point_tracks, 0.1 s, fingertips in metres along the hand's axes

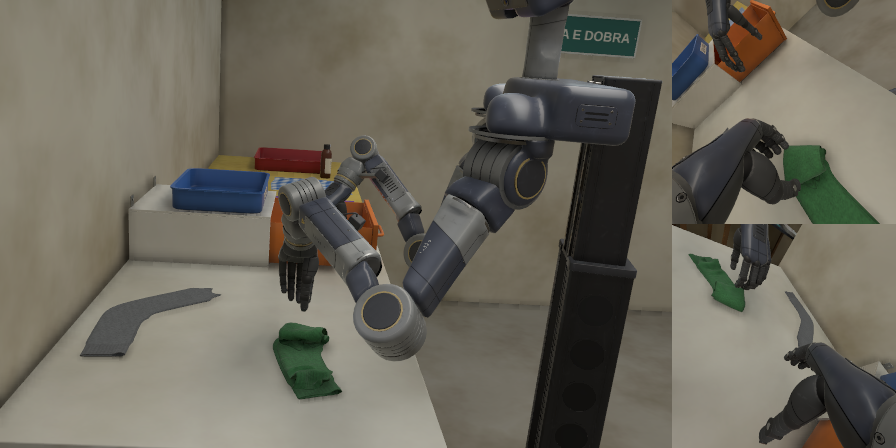R -23 36 1526, -7 96 26, -79 11 -60, 96, tips 15 -12 123, 21 105 124, 4 106 126, -13 107 122, -28 104 102. L -62 150 1235, -6 99 10, 4 10 -99, 47, tips 15 -16 125, 21 -78 125, 4 -77 125, -13 -78 122, -28 -80 109. Base. Camera 1374, 7 -96 -27
0: (328.8, 190.0, 1.495)
1: (344.0, 235.1, 1.561)
2: (306.1, 240.9, 1.491)
3 thumb: (0.015, -0.012, 0.123)
4 index: (0.021, 0.105, 0.124)
5 middle: (0.004, 0.106, 0.126)
6 ring: (-0.013, 0.107, 0.122)
7 little: (-0.028, 0.104, 0.102)
10: (307.2, 239.0, 1.224)
11: (303.4, 302.8, 1.202)
12: (303.8, 295.3, 1.269)
13 thumb: (0.015, -0.016, 0.125)
14 index: (0.021, -0.078, 0.125)
15 middle: (0.004, -0.077, 0.125)
16 ring: (-0.013, -0.078, 0.122)
17 little: (-0.028, -0.080, 0.109)
base: (0.000, 0.000, 0.000)

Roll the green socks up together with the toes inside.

0: (328.9, 190.0, 1.495)
1: (344.0, 235.1, 1.562)
2: (306.1, 240.8, 1.492)
3 thumb: (0.015, -0.013, 0.123)
4 index: (0.021, 0.106, 0.125)
5 middle: (0.004, 0.106, 0.125)
6 ring: (-0.013, 0.106, 0.122)
7 little: (-0.028, 0.105, 0.102)
10: (307.6, 239.7, 1.226)
11: (303.3, 303.4, 1.203)
12: (304.2, 296.3, 1.269)
13 thumb: (0.015, -0.017, 0.125)
